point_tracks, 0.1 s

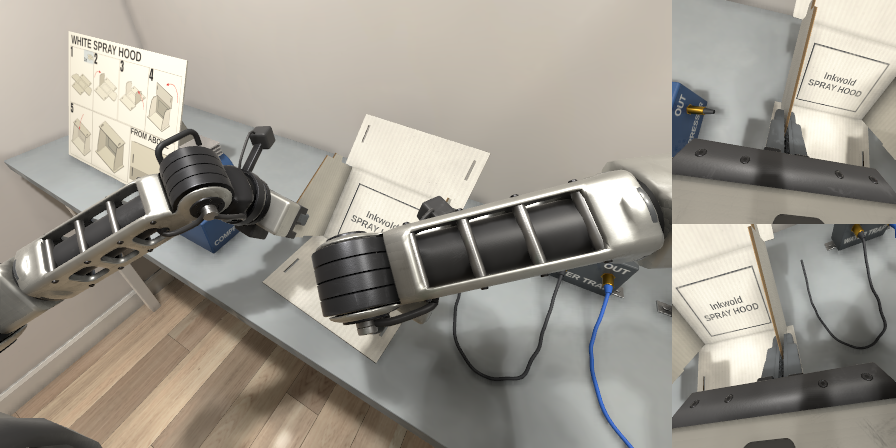R 99 74 433, 40 15 90, 80 42 -43, 3. L -63 -12 515, 40 15 90, 80 42 -43, 3. Base. Head 18 45. Camera 453, 0 -71 -70
0: (383.1, 275.9, 0.325)
1: (398.2, 271.6, 0.438)
2: (412.6, 279.6, 0.429)
10: (250.9, 200.5, 0.407)
11: (302.7, 218.7, 0.510)
12: (292.5, 213.2, 0.520)
base: (0.000, 0.000, 0.000)
head: (0.313, 0.777)

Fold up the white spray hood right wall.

0: (373.2, 298.8, 0.333)
1: (387.8, 292.6, 0.447)
2: (402.7, 301.5, 0.437)
10: (245.2, 221.2, 0.417)
11: (295.5, 239.2, 0.520)
12: (285.1, 233.0, 0.531)
